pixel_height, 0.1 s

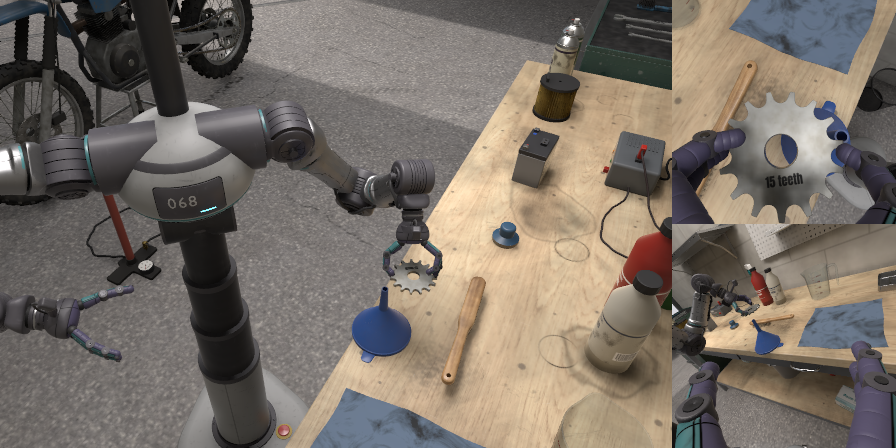R -306 619 482, 97 21 8, 1 29 -96, 83, tips 0 -50 96, 8 49 97, -8 49 97. L 133 712 656, 2 81 -58, -99 8 8, 60, tips 0 38 88, 8 -27 85, -8 -40 91. Camera 866, 0 67 74, 100 0 0

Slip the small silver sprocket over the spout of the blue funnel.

L393278153501515501485t500492497i500500500m500510496
